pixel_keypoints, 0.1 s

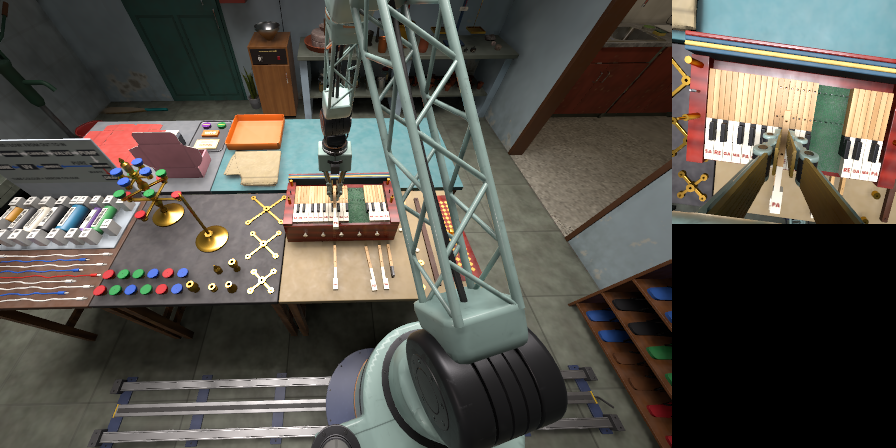R -6 -125 1067, -1 60 80, 100 -1 2, 11. Base. Camera 1000, 0 -59 -81

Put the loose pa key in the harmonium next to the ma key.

R507412521504445520508445519 B500500500
